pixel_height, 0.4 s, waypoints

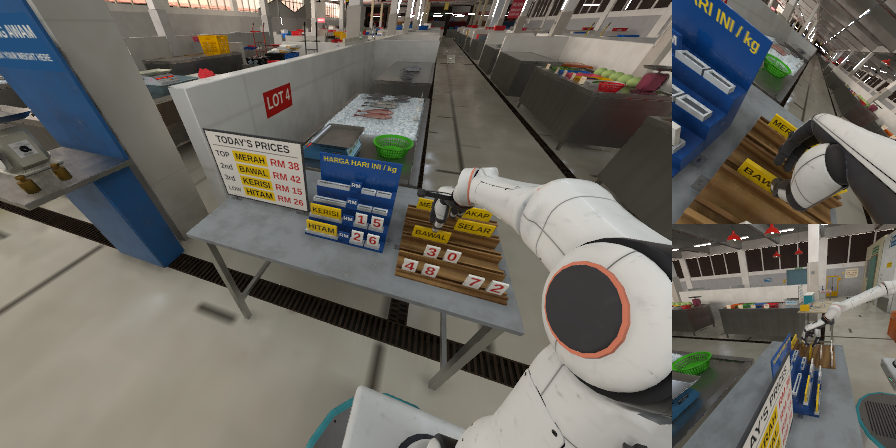R 353 523 589, 2 100 8, 33 -8 94, 20, tips 21 46 177, 33 87 178, 9 88 178, -14 57 94, -30 56 84. Base. Head 20 42. Camera 637, 0 67 75, 100 0 0

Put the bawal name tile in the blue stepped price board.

R433227093500500500499t500500500i500500500m500500500r500500499l500500500 B500500500 E499500
